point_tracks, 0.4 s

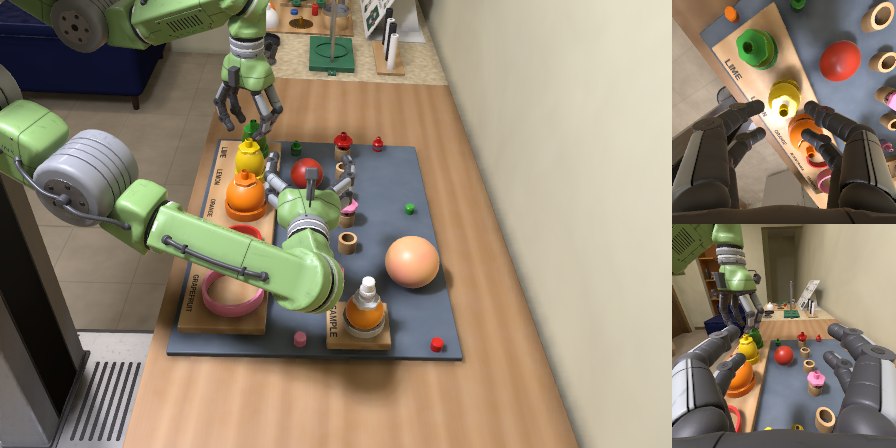R -42 -89 931, -2 -65 76, 100 3 6, 98, tips 18 -57 147, 18 57 146, -18 57 147, -18 -56 146. L -168 -190 1106, -8 75 65, 88 36 -32, 43, tips 19 30 146, 18 -30 146, -18 -30 147, -18 30 146. Base. Camera 1604, 6 -76 -65
0: (307.8, 215.2, 0.840)
1: (272.4, 166.5, 0.928)
2: (345.2, 169.3, 0.934)
3: (0.018, -0.057, 0.147)
4: (0.018, 0.057, 0.146)
5: (-0.018, 0.057, 0.147)
6: (-0.018, -0.056, 0.146)
10: (246.5, 66.4, 1.028)
11: (261.7, 129.5, 1.096)
12: (234.6, 119.4, 1.116)
13: (0.019, 0.030, 0.146)
14: (0.018, -0.030, 0.146)
15: (-0.018, -0.030, 0.147)
16: (-0.018, 0.030, 0.146)
base: (0.000, 0.000, 0.000)

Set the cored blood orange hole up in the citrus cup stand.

0: (307.9, 215.5, 0.839)
1: (272.5, 166.7, 0.927)
2: (345.4, 169.5, 0.933)
3: (0.019, -0.057, 0.147)
4: (0.018, 0.058, 0.146)
6: (-0.018, -0.057, 0.146)
10: (255.3, 65.9, 1.029)
11: (278.1, 128.2, 1.102)
12: (234.5, 120.0, 1.112)
13: (0.019, 0.044, 0.146)
14: (0.018, -0.045, 0.146)
15: (-0.018, -0.044, 0.147)
16: (-0.018, 0.045, 0.146)
